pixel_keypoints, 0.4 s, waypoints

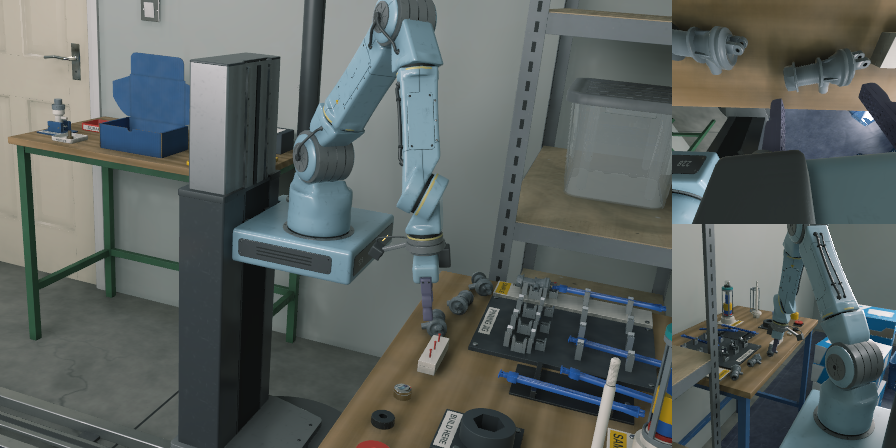R 168 131 1317, 9 96 28, -13 29 -95, 72. Base. Camera 566, 7 -95 -31

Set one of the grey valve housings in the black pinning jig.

R587535505592614503591642507 B500500500
